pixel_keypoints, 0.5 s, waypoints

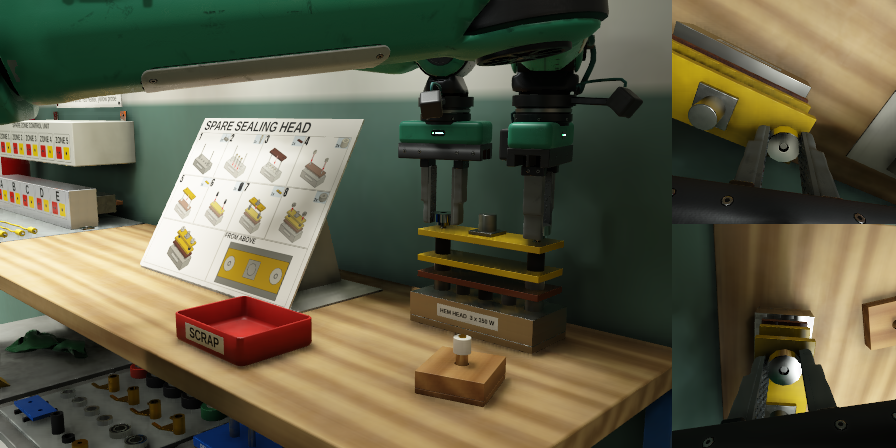R 236 3 792, 0 99 16, -52 14 -84, 29. L 141 -13 887, 1 98 18, -86 -8 49, 27. Base. Camera 278, -1 -99 -17

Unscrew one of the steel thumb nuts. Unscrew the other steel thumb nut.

R704348499699501486701505513 L607346501597484490612484513 B500500500
